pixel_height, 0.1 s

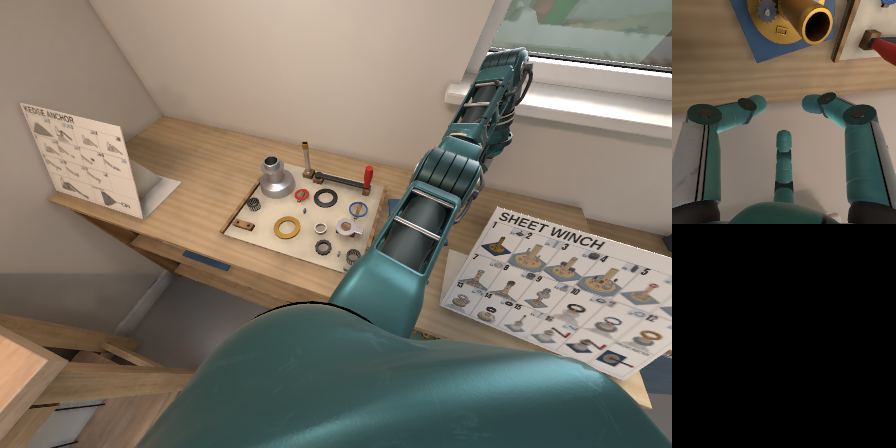R 337 426 497, -9 94 32, -64 -30 71, 44, tips 0 -30 152, 27 15 153, -26 15 152. Base. Camera 640, 0 83 56, 100 0 0

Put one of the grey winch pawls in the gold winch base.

R448159219500514504501t500500500i500500500m500500500 B500500500
